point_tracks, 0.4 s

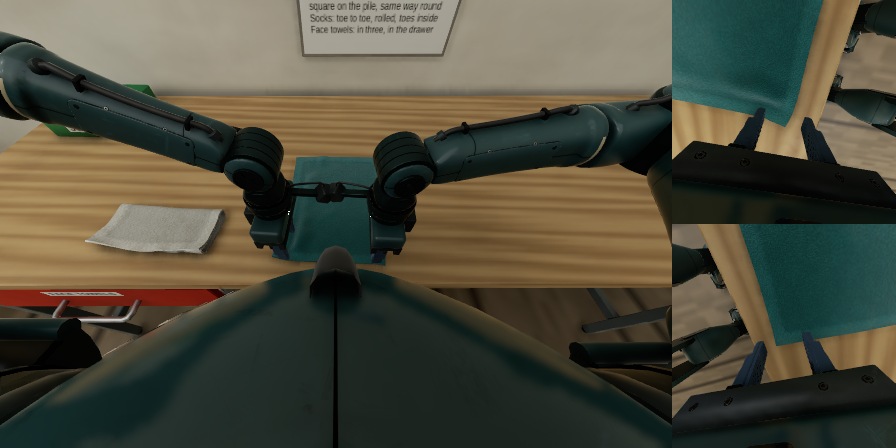R 80 40 447, 0 53 85, 6 -85 53, 51. L -101 34 453, 0 54 84, -7 84 -54, 51. Base. Head 0 55. Camera 1271, 0 -57 -82
0: (386.9, 207.9, 0.345)
1: (375.9, 259.6, 0.429)
2: (374.6, 227.8, 0.466)
10: (271.2, 203.5, 0.352)
11: (281.8, 256.0, 0.434)
12: (288.4, 224.9, 0.472)
base: (0.000, 0.000, 0.000)
head: (-0.001, 0.958)

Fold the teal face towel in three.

0: (377.5, 224.3, 0.378)
1: (369.0, 268.9, 0.463)
2: (368.5, 238.5, 0.499)
10: (274.7, 220.5, 0.384)
11: (284.5, 266.0, 0.467)
12: (290.6, 236.0, 0.504)
